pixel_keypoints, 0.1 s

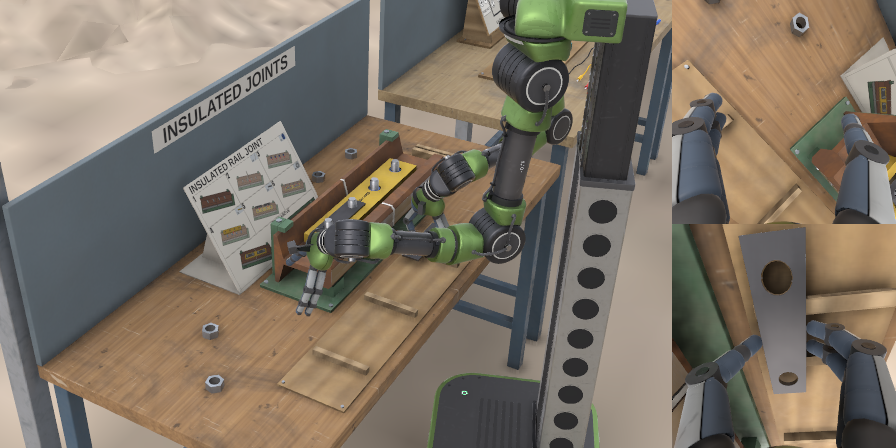R 238 41 2520, 0 84 54, 86 28 -43, 48, tips 0 -33 145, 12 33 146, -12 32 147. L -86 137 2150, -46 69 56, -25 -70 67, 126, tips 0 75 145, 12 -74 146, -12 -73 147. Base. Camera 1415, 0 -84 -54

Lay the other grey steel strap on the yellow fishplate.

R590464500579517499598526501t500508499i500493499m500493499 L485535500i500501500m500500500 B500500500
